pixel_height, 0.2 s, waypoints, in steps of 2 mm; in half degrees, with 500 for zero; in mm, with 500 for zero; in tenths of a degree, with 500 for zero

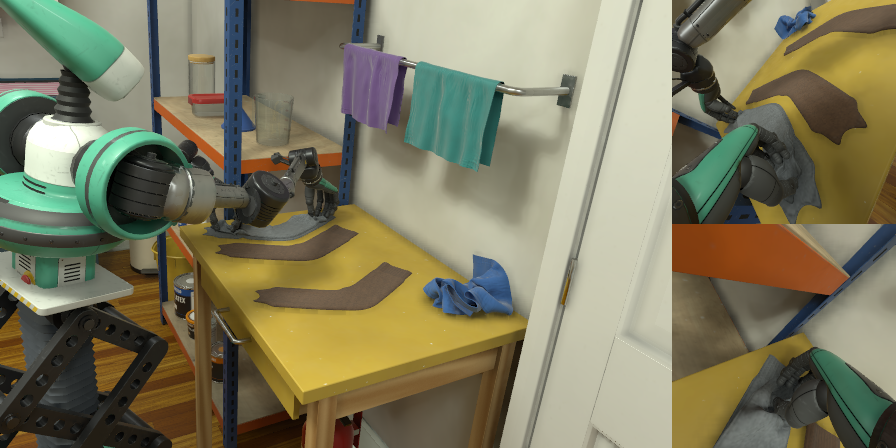R -11 636 1616, 0 100 0, 52 0 85, 19, tips 14 32 124, 21 63 125, 4 69 126, -12 65 122, -28 67 109. L -250 636 1479, 1 100 1, -100 1 -3, 27, tips 15 -26 125, 20 -68 125, 4 -69 125, -12 -66 122, -27 -68 110. Base. Camera 1515, 3 38 92, 100 -7 0

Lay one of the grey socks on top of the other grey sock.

R316213439500500500513t502489501i500505501m500499500r500504500l500505500 L223226439500500500511t500503500i499490500m500493500r500495500l500495500 B500500500
